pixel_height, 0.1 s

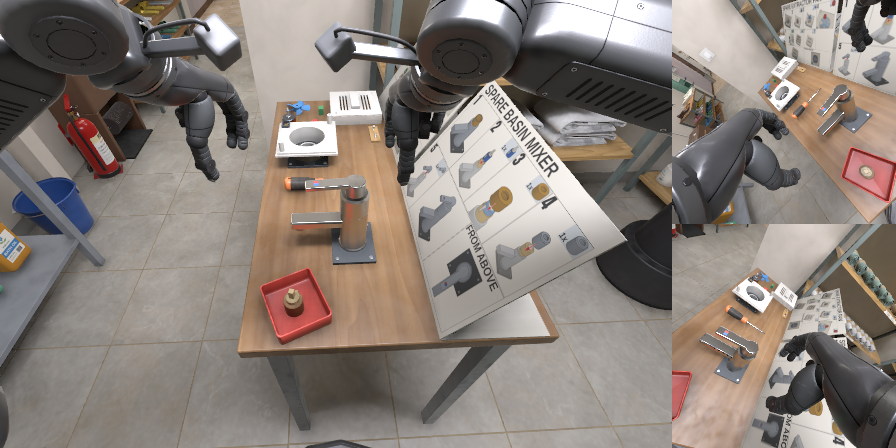R 86 266 369, 0 100 0, 1 0 100, 67, tips 15 6 124, 23 87 125, 6 88 125, -10 40 66, -21 39 59. L -149 253 356, 0 100 0, -22 0 -98, 56, tips 15 -11 124, 24 -82 125, 6 -83 126, -10 -40 66, -22 -40 59. Base. Head 13 46. Camera 547, 0 74 67, 100 1 0

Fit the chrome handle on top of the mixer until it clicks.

done
